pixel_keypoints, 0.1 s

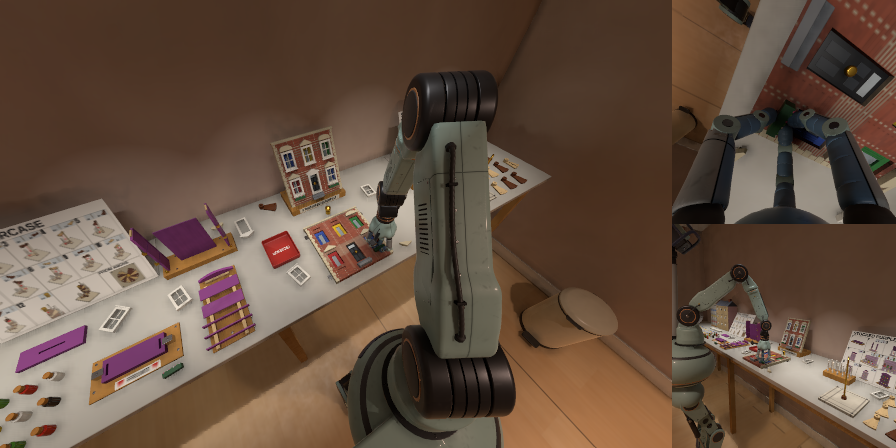R 162 83 848, 0 69 73, -50 -63 60, 11, tips 0 -18 147, 9 7 144, -9 7 145. Base. Camera 745, 0 -63 -78

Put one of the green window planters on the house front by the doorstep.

R546500503543534506540529498t500506498i498497499m503495498 B500500500
